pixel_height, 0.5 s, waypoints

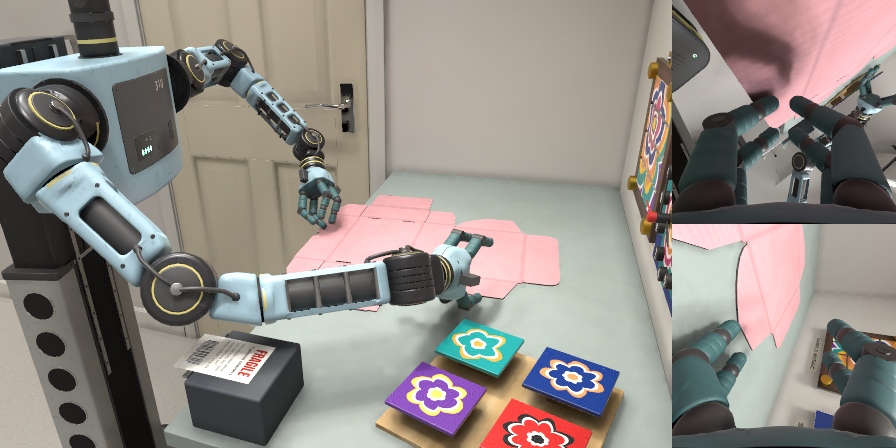R 212 449 806, 58 35 73, 21 -94 28, 81, tips 19 -49 131, 19 48 131, -19 49 131, -19 -49 131. L -56 484 1130, 14 57 -81, 77 -57 -28, 9, tips 19 13 131, 19 -13 131, -19 -13 131, -19 13 131. Base. Camera 517, -2 40 91, 100 5 0

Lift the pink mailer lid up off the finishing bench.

R470263060500502500501t500500500i500500500m500500500r500500500 L321223020500500500502t500500500i500498500 B500500500
